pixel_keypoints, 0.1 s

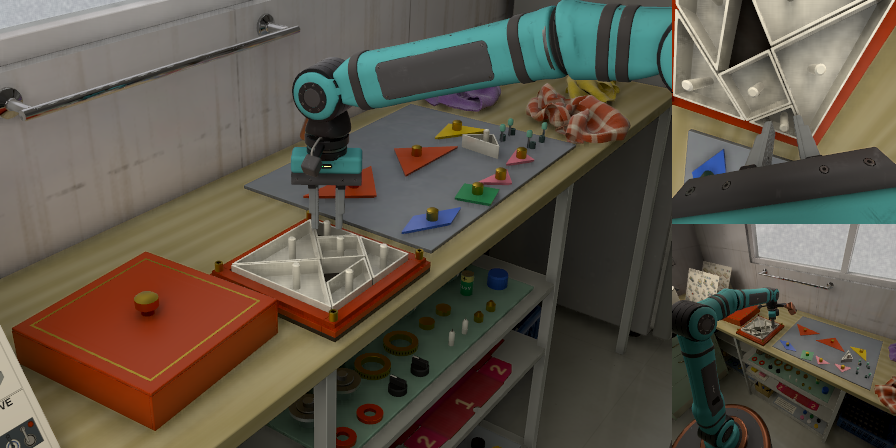R -15 -6 1423, 0 89 46, -100 -2 3, 28. Base. Camera 1507, 1 -89 -46

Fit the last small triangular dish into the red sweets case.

R492370494506472494477472494 B500500500
